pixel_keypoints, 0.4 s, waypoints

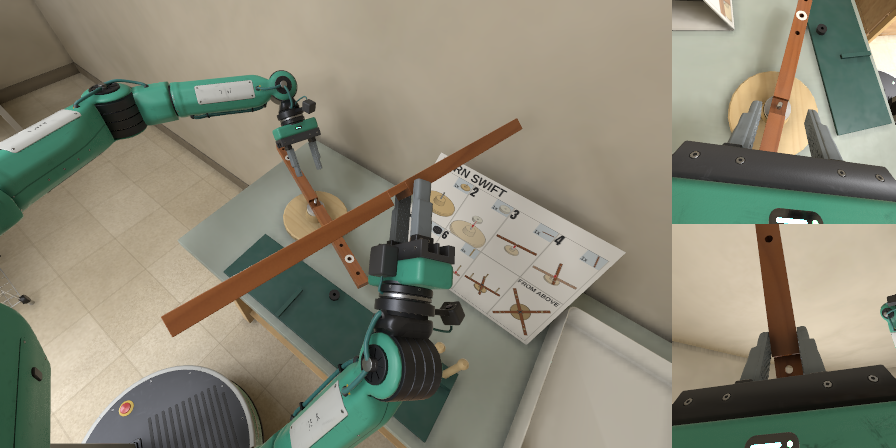R 100 -39 406, 13 -96 26, -39 19 90, 30. L -74 -149 833, 30 91 28, -84 39 -38, 50. Base. Camera 779, 4 -58 -82

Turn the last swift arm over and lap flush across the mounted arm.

R568592499580451531571458466 L454329378468407350487394383 B500500500
